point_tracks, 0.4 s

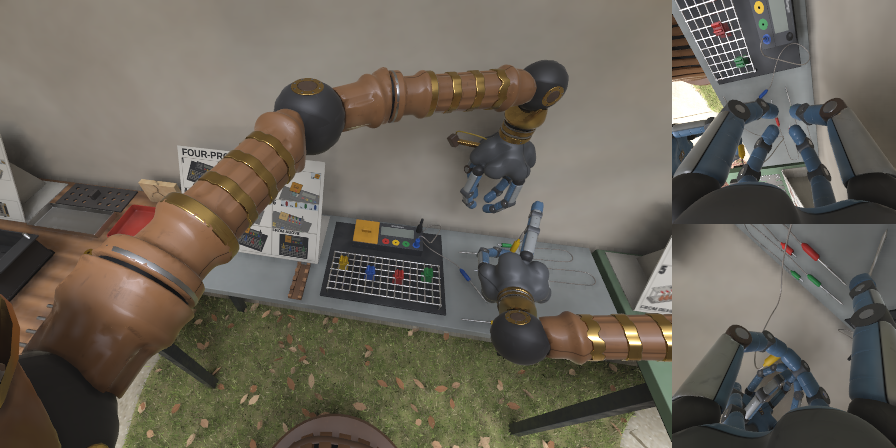R 410 71 712, 42 -39 82, -89 -35 29, 0, tips 0 -8 162, 118 0 177, 0 7 162, -127 0 172. L 360 -61 750, 0 65 76, -39 -70 60, 29, tips 0 25 179, 24 0 179, 0 -24 179, -25 0 179. Base. Camera 770, 0 -64 -77
0: (512.1, 280.7, 0.614)
1: (513.7, 254.7, 0.709)
2: (504.7, 251.5, 0.715)
3: (0.000, -0.008, 0.162)
4: (0.118, 0.000, 0.177)
5: (0.000, 0.007, 0.162)
6: (-0.127, 0.000, 0.172)
10: (500.3, 159.2, 0.658)
11: (473.5, 192.0, 0.764)
12: (487.1, 205.0, 0.735)
13: (0.000, 0.025, 0.179)
14: (0.024, 0.000, 0.179)
15: (0.000, -0.024, 0.179)
16: (-0.025, 0.000, 0.179)
base: (0.000, 0.000, 0.000)

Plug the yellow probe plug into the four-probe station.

0: (497.2, 280.9, 0.655)
1: (504.1, 241.7, 0.726)
2: (495.3, 239.1, 0.731)
3: (0.000, -0.005, 0.160)
5: (0.000, 0.003, 0.159)
10: (533.4, 161.3, 0.638)
11: (501.3, 194.3, 0.745)
12: (516.3, 207.8, 0.715)
14: (0.025, 0.000, 0.179)
